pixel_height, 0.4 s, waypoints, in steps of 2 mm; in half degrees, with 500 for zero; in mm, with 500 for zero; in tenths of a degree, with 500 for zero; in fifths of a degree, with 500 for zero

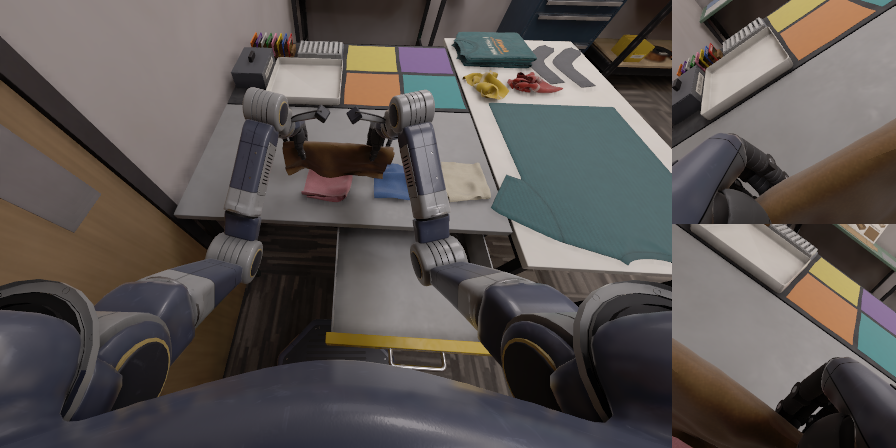R 103 479 517, -11 99 0, 0 0 100, 18, tips 14 26 125, 21 59 127, 5 59 126, -12 58 121, -27 52 110. L -95 478 519, 10 99 0, 0 0 -100, 18, tips 15 -28 124, 21 -63 126, 4 -60 126, -13 -53 122, -28 -55 109. Base. Head 0 60. Camera 1371, 0 87 50, 100 0 0

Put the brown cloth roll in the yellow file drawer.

R371150446500500500485t503522493i499487496m500493497r500498499l500500500 L303150447500500500485t502481494i500512497m501505497r500500500l500500500 B495484498 E501500
